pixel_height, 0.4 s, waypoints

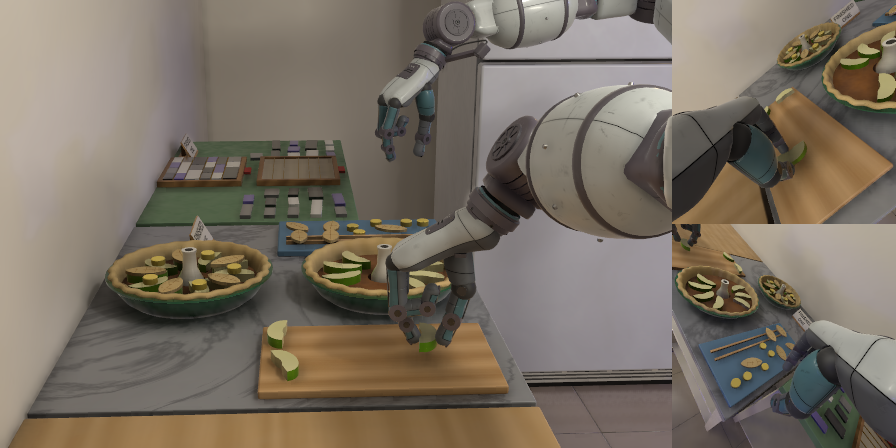R 130 369 1617, 0 100 0, -84 0 -54, 27, tips 21 25 153, 22 91 155, 9 55 93. L 113 457 994, 1 100 -1, 99 -1 -13, 6, tips 21 -38 153, 24 -76 155, 9 -54 88. Camera 513, 0 30 95, 100 0 0

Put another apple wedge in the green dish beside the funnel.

R404148144500500500499t500500500i500500500m500500500 L402281078500495500494t501493499i501507498m500500494
